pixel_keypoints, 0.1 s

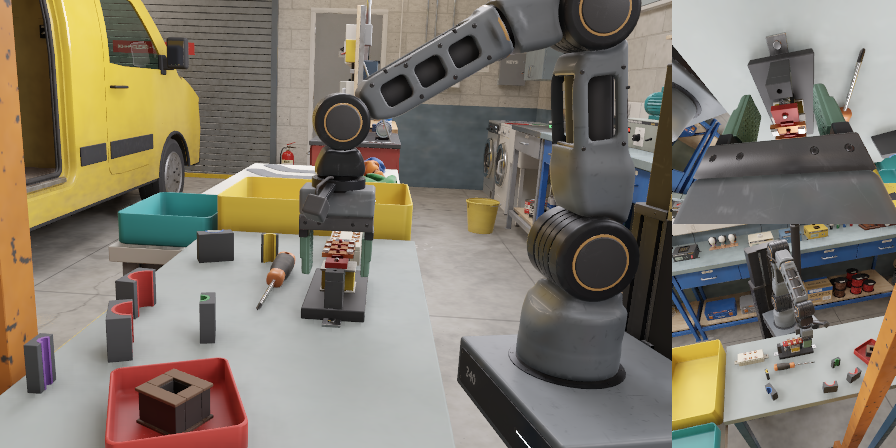R 0 52 796, -3 97 22, -100 -5 7, 66. Base. Camera 298, 4 -97 -22

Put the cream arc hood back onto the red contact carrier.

R502424500534559500464554500 B500500500
